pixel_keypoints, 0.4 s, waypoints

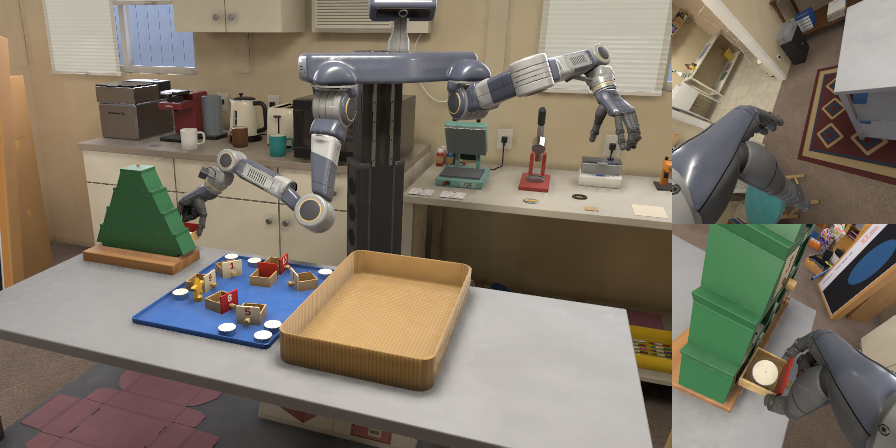R -423 17 1719, -8 99 8, -94 -11 33, 31, tips 18 16 125, 18 78 126, 6 45 63, -10 43 56, -22 41 51. L 735 -222 1600, 0 95 32, -32 -30 90, 96, tips 15 12 123, 21 -106 124, 4 -106 125, -13 -107 122, -28 -104 102. Base. Camera 629, 0 -95 -32

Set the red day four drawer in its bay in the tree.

R352450487355514489344511486t502535490i502465489m500500500r500500500l500500500 L776309500754371500785382500 B500500500
